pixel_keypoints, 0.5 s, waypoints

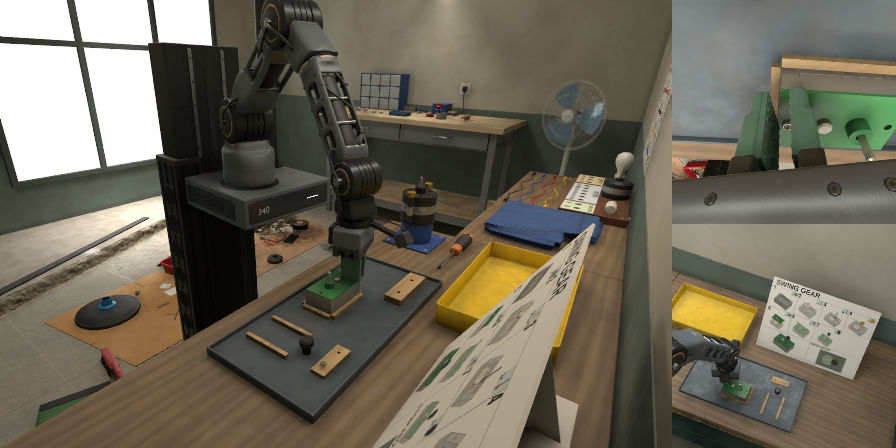R 34 94 772, -2 93 37, -36 34 -87, 13. Base. Camera 432, 2 -93 -37

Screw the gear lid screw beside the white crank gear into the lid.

R516479520508559514520568524 B500500500
